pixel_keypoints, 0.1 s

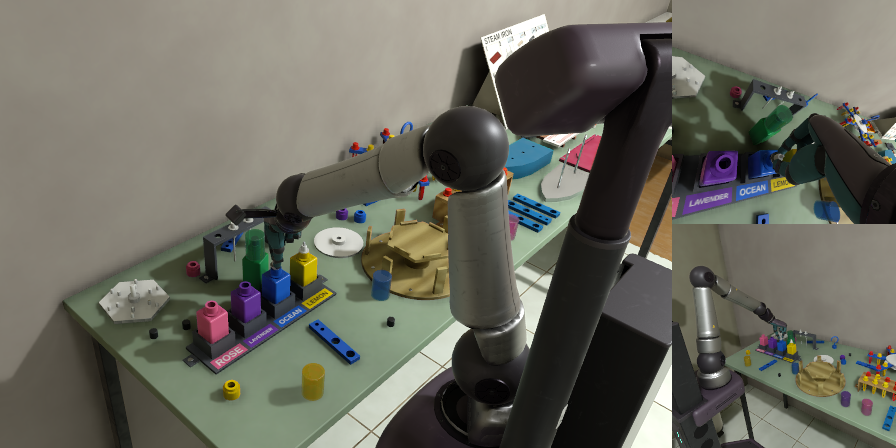R -115 66 1236, -5 82 57, -28 -56 78, 1, tips 16 35 125, 16 57 126, 7 45 63, -10 43 56, -22 41 51. Base. Camera 880, 5 -83 -56

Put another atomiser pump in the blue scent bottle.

R441477503441557505440549501t502510497i502490496m500500500r500500500l500500500 B500500500
